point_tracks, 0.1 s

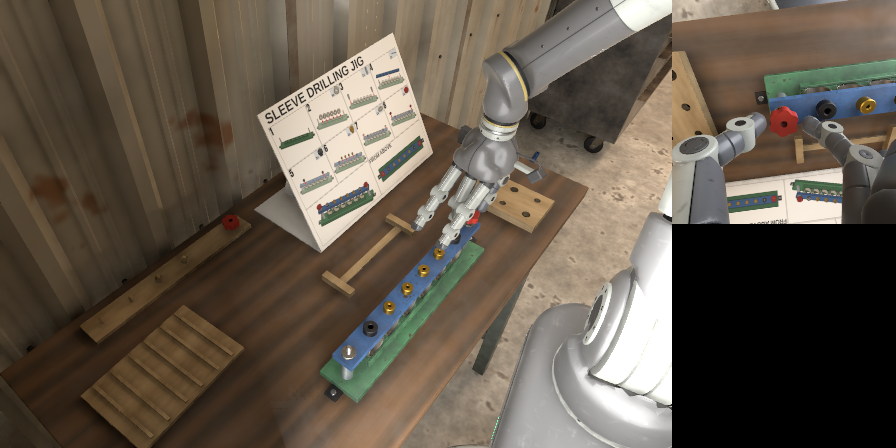R 257 -27 1007, -6 72 69, -75 42 -51, 39, tips 0 -32 175, 30 125 157, 0 30 178, -30 121 160. Base. Camera 816, 2 -70 -72
0: (487.2, 157.1, 0.924)
1: (480.7, 202.2, 1.022)
2: (461.1, 215.0, 0.992)
3: (0.000, -0.032, 0.175)
4: (0.030, 0.125, 0.157)
5: (0.000, 0.030, 0.178)
6: (-0.030, 0.121, 0.160)
base: (0.000, 0.000, 0.000)

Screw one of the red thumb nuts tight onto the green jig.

0: (485.3, 157.1, 0.928)
1: (474.0, 200.2, 1.029)
2: (467.9, 218.9, 0.987)
3: (0.000, -0.033, 0.175)
6: (-0.030, 0.124, 0.157)
